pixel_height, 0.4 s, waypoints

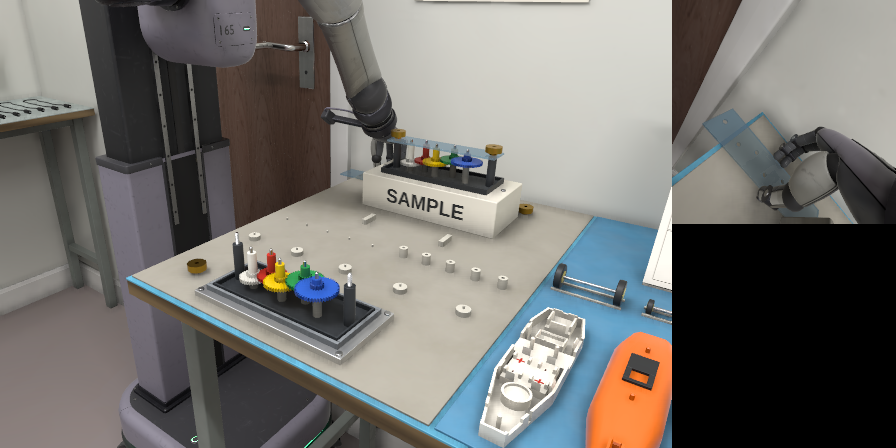R 99 330 999, 0 100 0, 59 0 81, 34, tips 12 12 105, 20 58 106, 5 58 105, -8 34 55. Base. Camera 342, 0 40 92, 100 0 0

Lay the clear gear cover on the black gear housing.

R385171019500500500478t501509499i500496499m500497499r500500497 B500500500
